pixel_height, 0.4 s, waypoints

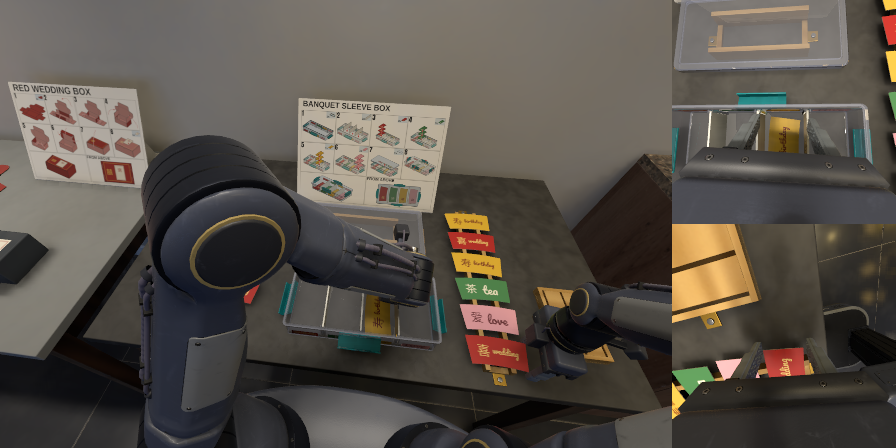R 395 627 183, 0 100 0, -27 -1 -96, 62. L 108 583 337, -1 87 49, 98 11 -19, 68. Base. Camera 655, 0 76 65, 100 0 0

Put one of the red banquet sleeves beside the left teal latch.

R530356031500500500491 L383278075500500500505 B500500500
